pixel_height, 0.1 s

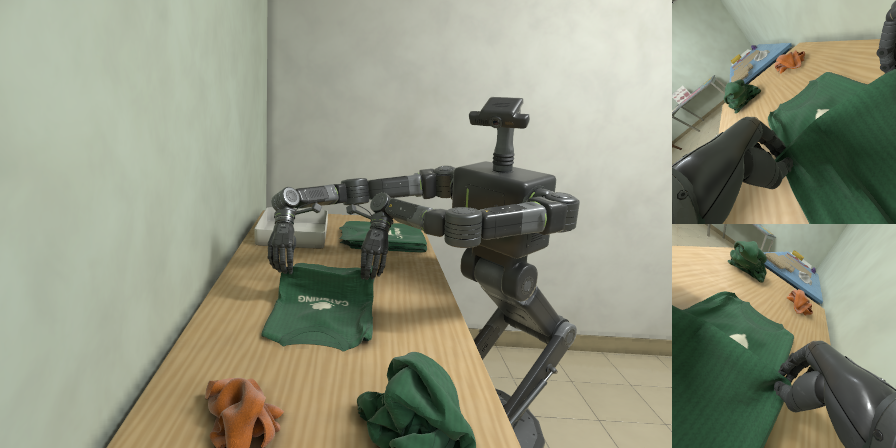R -116 580 1428, 10 99 -11, -8 -10 -99, 2, tips 18 44 122, 21 61 126, 5 59 125, -13 54 122, -28 56 110. L 113 580 1410, -12 99 -8, 20 11 97, 2, tips 16 -44 121, 16 -62 125, 4 -59 125, -12 -53 122, -28 -56 109. Base. Camera 678, 1 29 96, 100 -5 0

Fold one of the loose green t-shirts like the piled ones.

R287262121496500501498t502529484i499478491m500490495r500500500l500500500 L364267122496499501498t503472484i504524490m501511495r500501500l500500500 B500500500
